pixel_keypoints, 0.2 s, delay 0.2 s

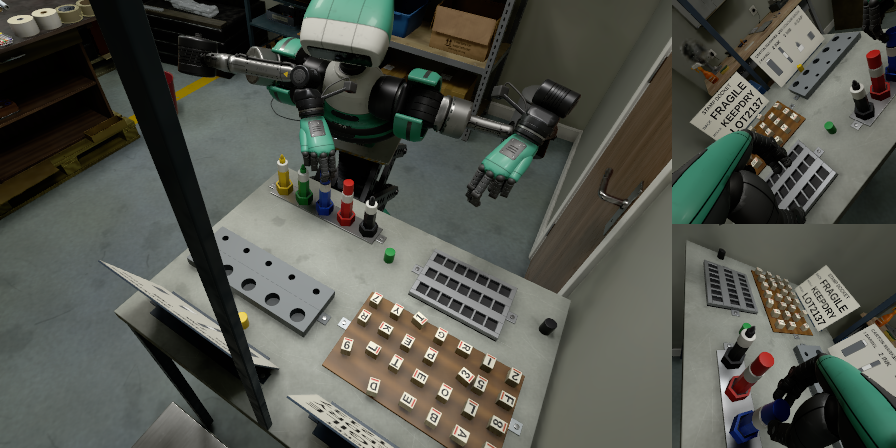R -27 -129 970, 0 68 74, 25 71 -66, 20, tips 15 28 125, 24 63 126, 6 63 126, -10 43 57, -22 42 51. L 318 -67 845, -3 67 74, 77 -46 45, 47, tips 15 -16 125, 24 -78 126, 7 -77 125, -10 -40 66, -21 -39 60. Base. Camera 1639, 3 -67 -75

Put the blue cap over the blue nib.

R489348477487404482492422476t500495500i500506500m500506500r500500501l501499501 L665385500654444498637461502t500499500i500500500m500500500r500500499l500500500 B500500500
